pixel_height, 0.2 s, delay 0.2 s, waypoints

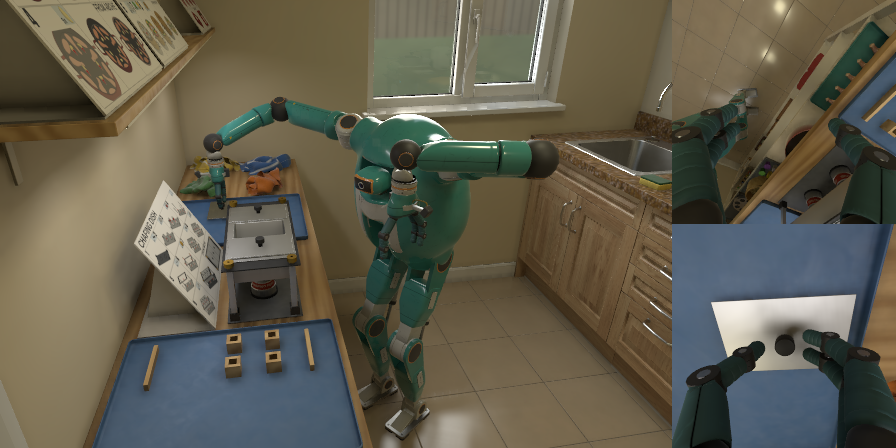R -459 730 1729, 0 100 0, -15 0 99, 41, tips 0 -30 145, 12 28 146, -12 29 147. L 155 571 1057, 0 100 -1, -78 -1 -63, 100, tips 0 59 145, 12 -58 147, -12 -58 147. Base. Camera 775, -1 43 90, 100 1 0

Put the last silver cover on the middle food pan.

R220202039500501501501t500500500i500500500m500501500 L400245203500500500501t500500500i500500500m500500500 B500500500
